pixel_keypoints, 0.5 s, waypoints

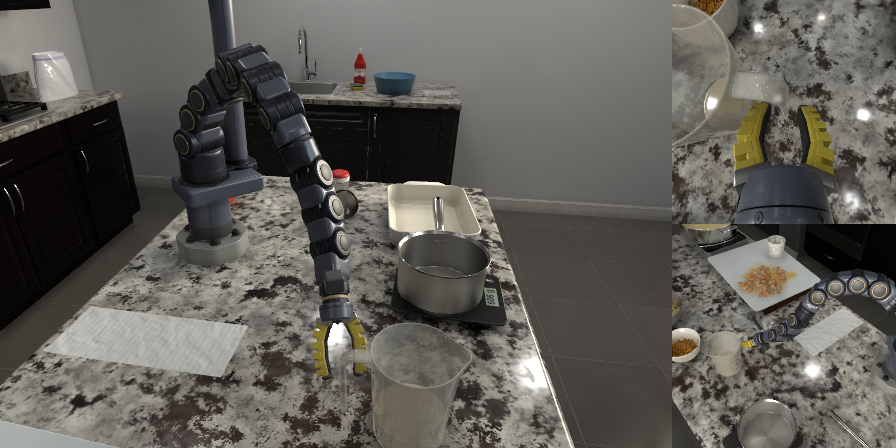R 8 199 637, 10 94 -33, -99 13 7, 31. Camera 565, 0 -89 -46

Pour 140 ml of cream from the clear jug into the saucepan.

R498606488524730487491736486
